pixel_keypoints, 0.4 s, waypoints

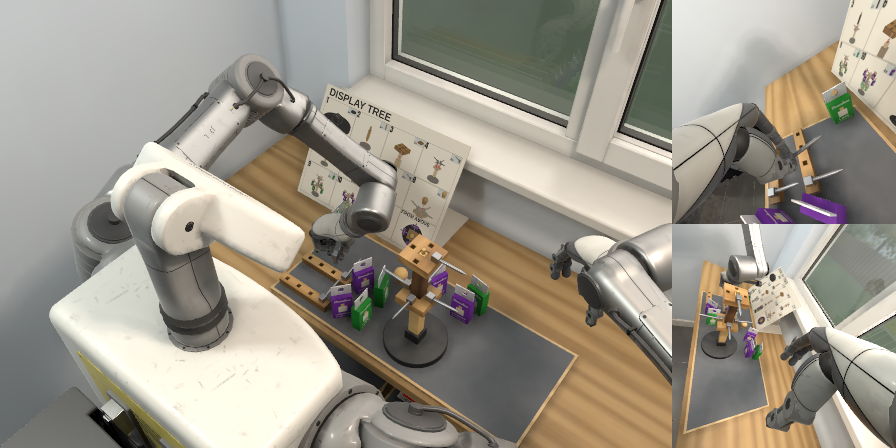R 383 113 1032, 5 69 72, -18 -70 69, 82, tips 11 2 134, 26 99 135, 7 100 135, -11 43 71. L -2 64 1443, 6 68 73, 87 32 -37, 1, tips 16 -38 134, 17 -63 136, 7 -48 74, -11 -44 65. Base. Camera 1192, -5 -69 -72

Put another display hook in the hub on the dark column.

R754528500t500499500i500500500m500500500r500500500 L507454429512514437505514432t501487496i502513496m500500495r500499496 B500500500
